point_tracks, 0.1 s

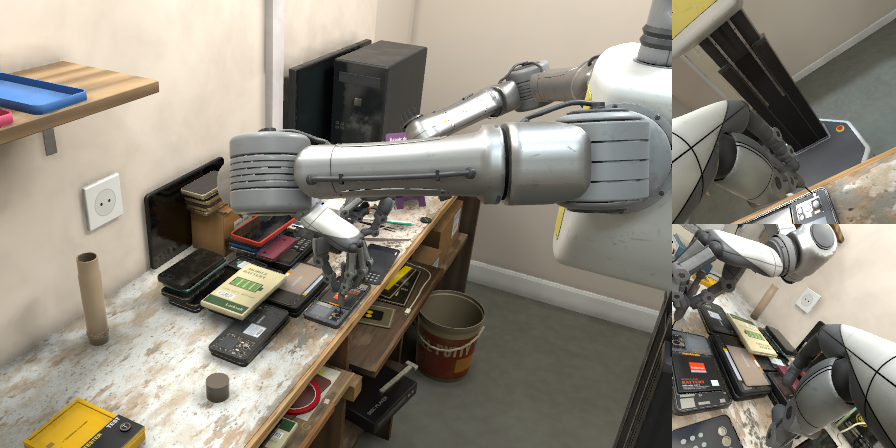R 40 18 1322, -45 85 28, -84 -28 -47, 12, tips 16 31 122, 18 71 124, 7 47 80, -11 44 71. L 7 112 1145, 5 92 39, -94 -9 34, 0, tips 17 -43 133, 26 -59 136, 6 -60 136, -11 -72 132. Camera 710, 5 -89 -46
0: (380.5, 181.8, 1.289)
1: (360.0, 233.5, 1.330)
2: (347.5, 229.3, 1.315)
3: (0.016, 0.031, 0.122)
4: (0.018, 0.071, 0.124)
5: (0.007, 0.047, 0.080)
6: (-0.011, 0.044, 0.071)
10: (335.6, 223.8, 1.099)
11: (333.8, 283.8, 1.149)
12: (344.2, 285.2, 1.142)
13: (0.017, -0.043, 0.133)
14: (0.026, -0.059, 0.136)
15: (0.006, -0.060, 0.136)
16: (-0.011, -0.072, 0.132)

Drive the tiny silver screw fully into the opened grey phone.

0: (380.5, 181.8, 1.288)
1: (360.0, 233.5, 1.330)
2: (347.6, 229.3, 1.315)
3: (0.017, 0.031, 0.122)
4: (0.018, 0.070, 0.124)
6: (-0.010, 0.044, 0.071)
10: (335.1, 224.2, 1.098)
11: (333.4, 284.3, 1.148)
12: (343.7, 285.6, 1.141)
13: (0.020, -0.056, 0.129)
14: (0.023, -0.048, 0.131)
15: (0.006, -0.057, 0.134)
16: (-0.011, -0.072, 0.131)
